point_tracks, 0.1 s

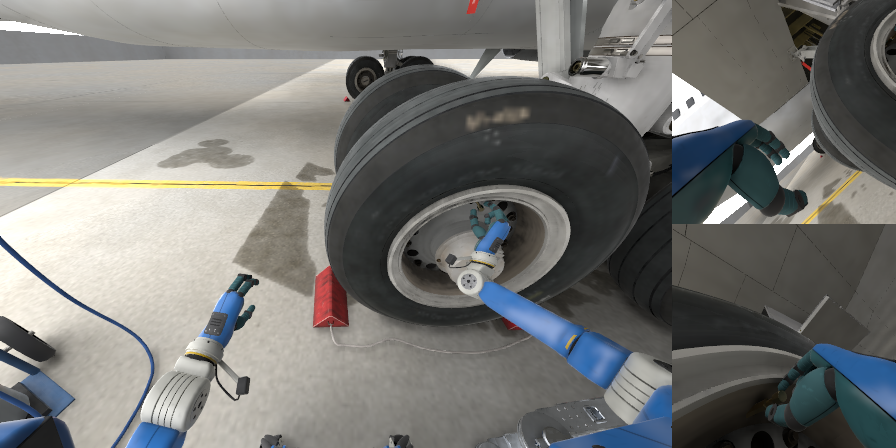R 429 -44 662, 1 -76 65, 55 -54 -64, 13, tips 15 27 125, 15 66 125, 7 43 74. L -207 177 551, 13 -3 99, -9 100 4, 49, tips 15 -15 124, 21 -79 125, 4 -80 125. Base. Head 0 37. Camera 1056, 0 -80 -61
0: (498.8, 240.9, 0.584)
1: (474.8, 211.2, 0.672)
2: (485.4, 204.8, 0.652)
3: (0.015, 0.027, 0.125)
4: (0.015, 0.066, 0.125)
5: (0.007, 0.043, 0.074)
10: (219.8, 316.6, 0.432)
11: (249.8, 308.7, 0.552)
12: (251.9, 281.0, 0.549)
13: (0.015, -0.015, 0.124)
14: (0.021, -0.079, 0.125)
15: (0.004, -0.080, 0.125)
base: (0.000, 0.000, 0.000)
head: (0.000, 0.649)

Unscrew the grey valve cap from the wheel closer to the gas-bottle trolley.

0: (498.9, 241.0, 0.584)
1: (473.8, 209.8, 0.668)
2: (486.9, 206.3, 0.656)
3: (0.015, 0.026, 0.125)
4: (0.014, 0.070, 0.126)
10: (219.7, 316.6, 0.431)
11: (249.8, 308.7, 0.552)
12: (251.9, 280.8, 0.549)
15: (0.004, -0.079, 0.125)
